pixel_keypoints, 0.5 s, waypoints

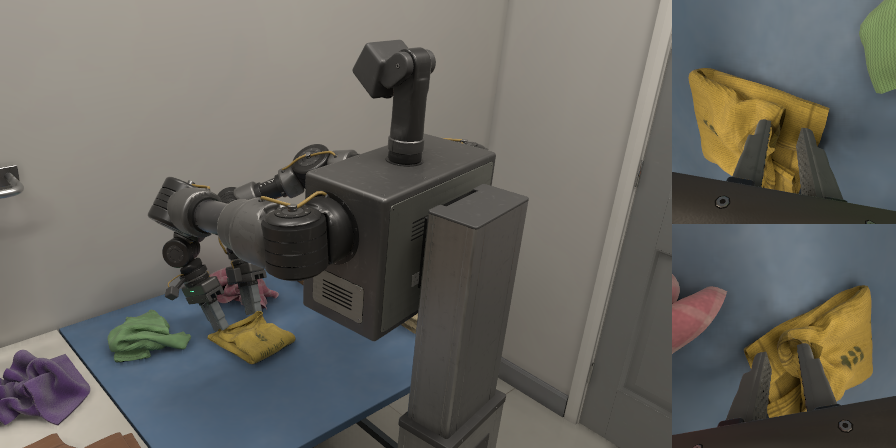R -214 220 1697, 21 98 -4, 67 -17 -72, 26. L -288 249 1627, 42 90 16, -62 15 77, 26. Base. Camera 1755, 4 -91 -41

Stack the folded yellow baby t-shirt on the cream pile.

R409542491408608500419611501 L361570487373632498383636499 B500500500
